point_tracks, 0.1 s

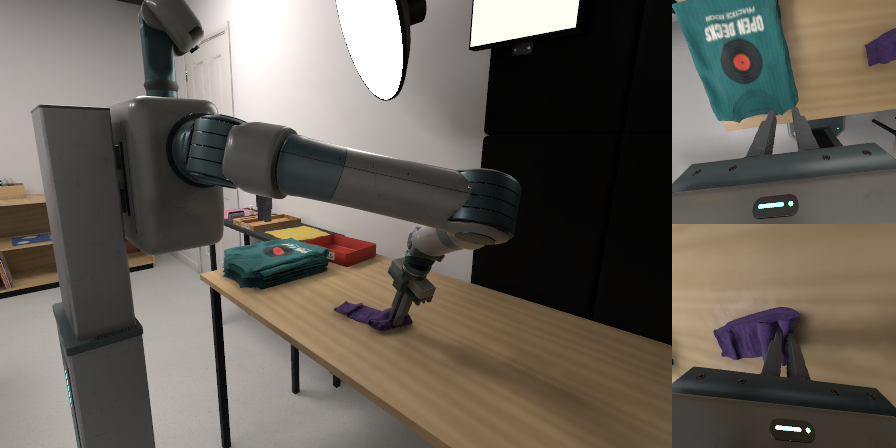R 165 260 1043, -19 83 52, 47 55 -70, 9. L -241 -23 1281, -1 97 23, 65 18 -74, 30. Base. Camera 512, 0 -97 -22
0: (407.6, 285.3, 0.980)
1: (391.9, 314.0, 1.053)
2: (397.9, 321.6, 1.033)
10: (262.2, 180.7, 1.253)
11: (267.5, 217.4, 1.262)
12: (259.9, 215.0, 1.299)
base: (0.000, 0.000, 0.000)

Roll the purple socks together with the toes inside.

0: (405.2, 282.4, 0.985)
1: (391.7, 313.9, 1.051)
2: (397.5, 320.3, 1.032)
10: (262.3, 180.7, 1.253)
11: (267.5, 217.4, 1.262)
12: (260.0, 215.0, 1.299)
